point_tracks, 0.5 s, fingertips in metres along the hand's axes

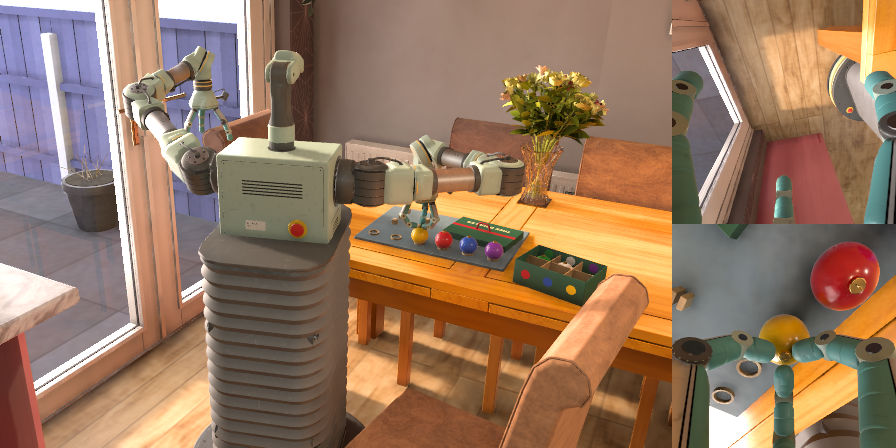R 254 10 2031, -1 93 38, -33 35 -88, 18, tips 0 -17 132, 15 8 133, -15 8 133. L -426 -291 2208, -1 93 38, 98 8 -17, 142, tips 0 82 147, 71 -41 147, -71 -41 147. Base. Camera 1619, 1 -92 -38
0: (421.8, 188.6, 1.986)
1: (420.7, 224.1, 2.048)
2: (418.0, 228.6, 2.015)
3 thumb: (0.000, -0.017, 0.132)
4 index: (0.015, 0.008, 0.133)
5 middle: (-0.015, 0.008, 0.133)
10: (202.5, 97.5, 2.163)
11: (228.4, 135.6, 2.195)
12: (181.3, 132.5, 2.222)
13 thumb: (0.000, 0.082, 0.147)
14 index: (0.071, -0.041, 0.147)
15 middle: (-0.071, -0.041, 0.147)
base: (0.000, 0.000, 0.000)

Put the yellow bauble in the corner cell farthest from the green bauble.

0: (421.7, 189.1, 1.986)
1: (420.3, 225.2, 2.044)
2: (418.3, 228.5, 2.019)
3 thumb: (0.000, -0.012, 0.132)
4 index: (0.011, 0.006, 0.133)
5 middle: (-0.011, 0.006, 0.133)
10: (202.6, 97.5, 2.163)
11: (228.4, 135.6, 2.195)
12: (181.3, 132.5, 2.222)
